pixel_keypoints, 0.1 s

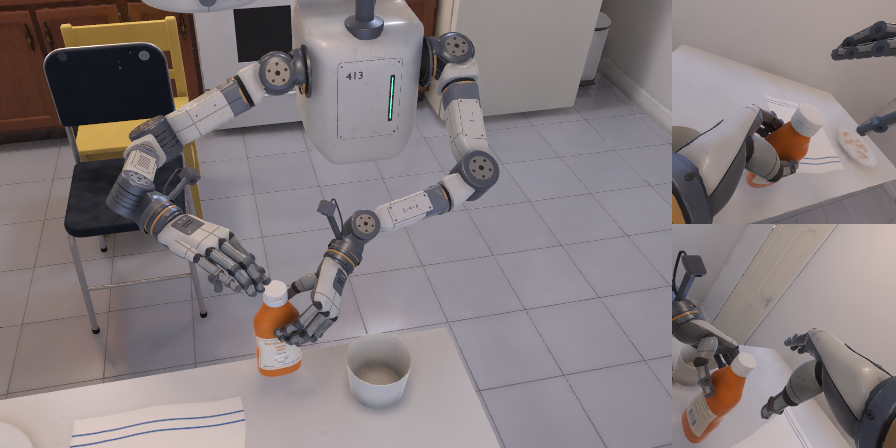R -153 93 1000, 46 84 29, 70 -14 -70, 96, tips 15 -12 123, 21 106 124, 4 106 125, -13 107 122, -28 104 102. L -99 162 1096, -85 51 11, -27 -62 73, 45, tips 15 -19 124, 20 -79 126, 3 -79 126, -12 -78 121, -27 -74 109. Camera 1016, 1 -77 -64

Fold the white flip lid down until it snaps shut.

R360489498378589498422581498t500500500i500500500r500500500 L522569478458605475464637485t503468490i500518497m501512497r500505499l500500500
